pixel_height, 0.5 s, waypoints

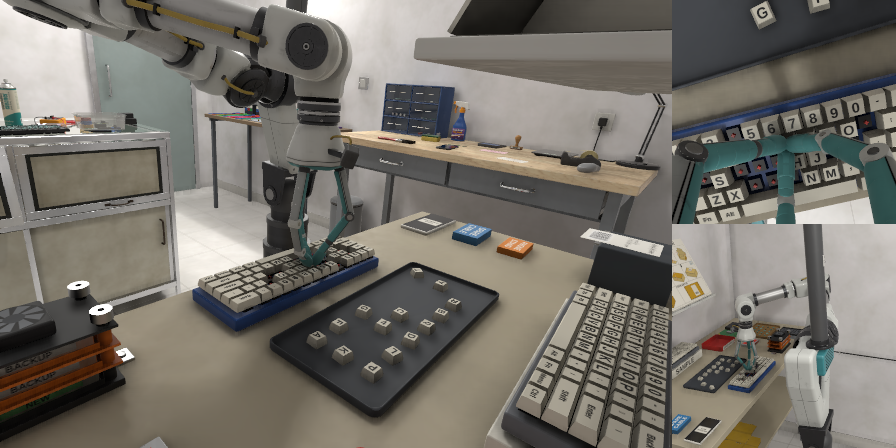R -20 253 566, 0 100 -1, -100 0 -5, 0, tips 0 -4 199, 5 5 199, -6 6 199. Base. Camera 300, 2 33 95, 100 -7 0

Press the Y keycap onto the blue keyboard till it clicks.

R310254054501500500501t500498500i499497500m500498500 B500500500
